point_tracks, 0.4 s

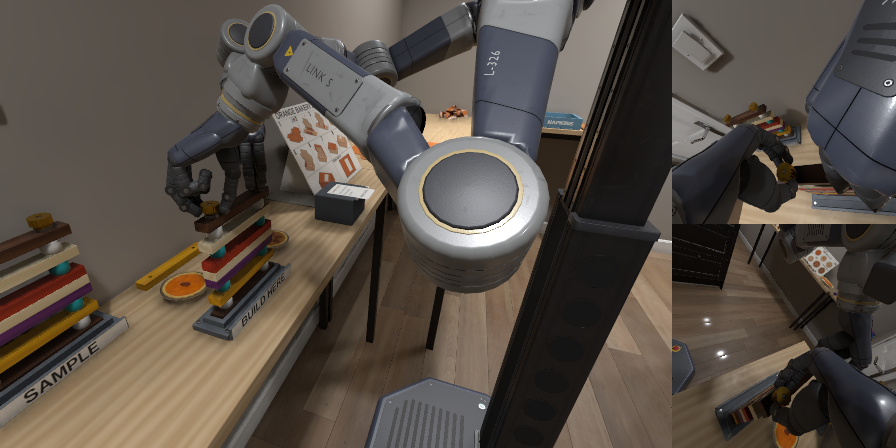R -141 -78 602, -1 90 44, 19 44 -88, 19, tips 15 30 124, 24 62 125, 6 65 125, -10 40 64, -21 39 57. L -182 -28 502, -2 89 45, 100 -2 9, 20, tips 15 -29 124, 24 -64 125, 6 -65 125, -10 -40 65, -22 -39 59. Base. Camera 412, 2 -90 -44
0: (248.0, 106.9, 0.549)
1: (254.8, 175.1, 0.619)
2: (254.6, 182.3, 0.585)
3: (0.015, 0.030, 0.124)
4: (0.024, 0.062, 0.125)
5: (0.006, 0.065, 0.125)
6: (-0.010, 0.040, 0.064)
7: (-0.021, 0.039, 0.057)
10: (197.2, 119.4, 0.448)
11: (224.2, 203.9, 0.503)
12: (195.8, 204.2, 0.500)
13: (0.015, -0.029, 0.124)
14: (0.024, -0.064, 0.125)
15: (0.006, -0.065, 0.125)
16: (-0.010, -0.040, 0.065)
17: (-0.022, -0.039, 0.059)
base: (0.000, 0.000, 0.000)

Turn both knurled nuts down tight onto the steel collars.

0: (247.6, 106.7, 0.549)
1: (255.0, 176.2, 0.613)
2: (253.9, 180.7, 0.591)
3: (0.016, 0.038, 0.122)
4: (0.023, 0.058, 0.124)
5: (0.006, 0.060, 0.123)
6: (-0.010, 0.040, 0.060)
7: (-0.021, 0.040, 0.055)
10: (197.3, 119.4, 0.448)
11: (218.6, 204.1, 0.502)
12: (201.9, 204.0, 0.501)
13: (0.015, -0.038, 0.122)
14: (0.023, -0.059, 0.124)
15: (0.006, -0.060, 0.124)
16: (-0.010, -0.040, 0.061)
17: (-0.020, -0.040, 0.055)
